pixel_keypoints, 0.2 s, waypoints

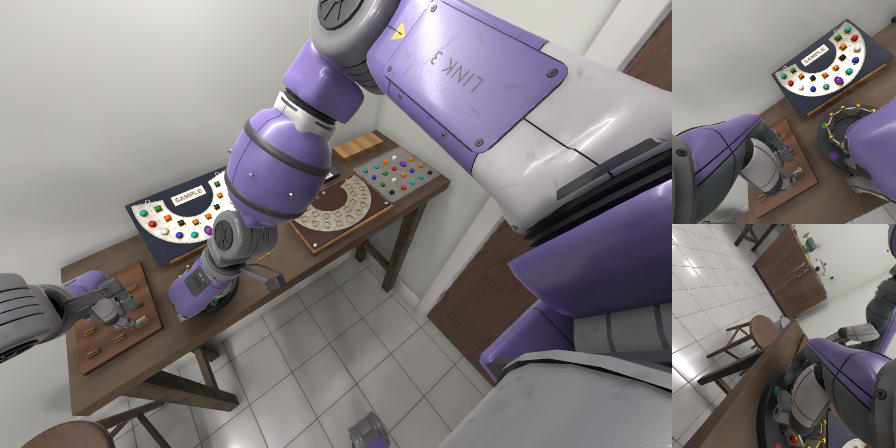R -246 149 504, -24 36 90, -75 52 -40, 4, tips 17 33 106, 18 61 108, 6 44 74, -10 40 66. L -357 154 440, 6 67 74, 62 56 -55, 15, tips 15 -32 124, 24 -62 126, 6 -62 125, -10 -40 66. Base. Head -34 52. Camera 509, 0 -62 -79

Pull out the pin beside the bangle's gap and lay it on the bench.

R359603510380607507368618507t500500500i500500500m500500500r500500500 L233579500292647497289620503t500500500i500500499m500500500r500500499
